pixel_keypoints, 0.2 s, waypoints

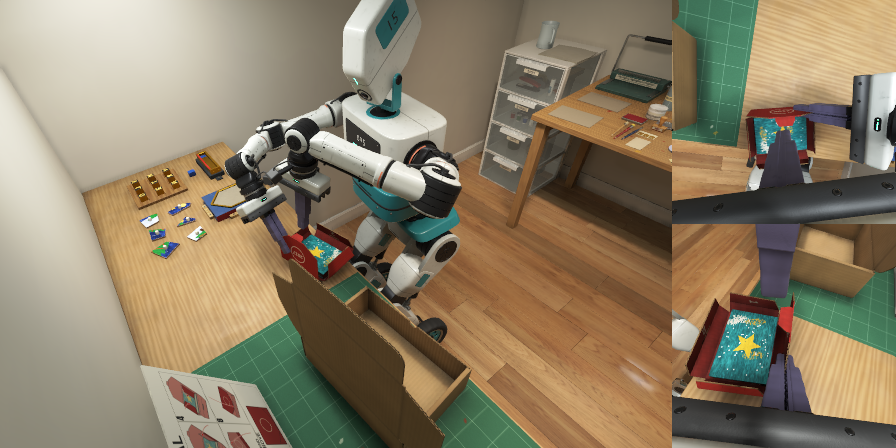R -137 68 1079, 46 86 22, -65 50 -57, 1. L -85 -4 999, -5 71 70, -82 -44 38, 0. Base. Camera 1683, -7 -75 -66

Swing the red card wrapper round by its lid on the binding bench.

R425475509446530504443533509 L455443510456494509461499508 B500500500
